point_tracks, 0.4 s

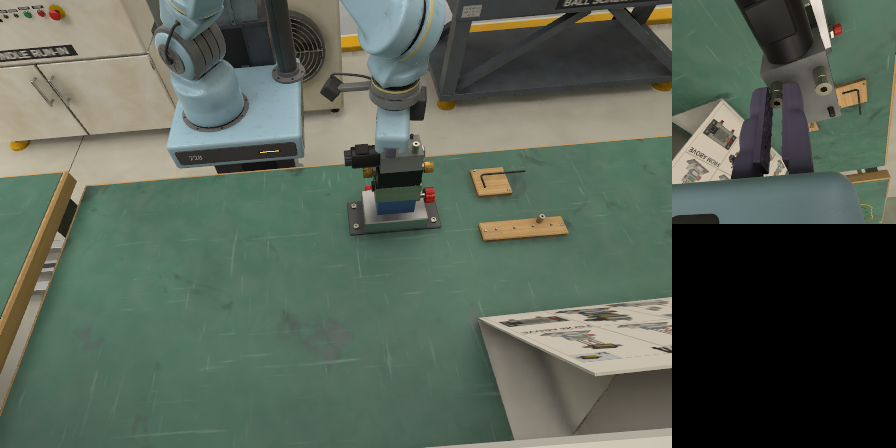R 85 -125 608, 6 56 83, 11 -83 55, 9. Base. Camera 654, -5 -56 -83
0: (394.7, 74.9, 0.509)
1: (389.6, 149.1, 0.600)
2: (390.2, 135.7, 0.616)
base: (0.000, 0.000, 0.000)

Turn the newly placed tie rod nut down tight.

0: (397.1, 76.2, 0.508)
1: (386.7, 146.4, 0.605)
2: (396.6, 140.3, 0.611)
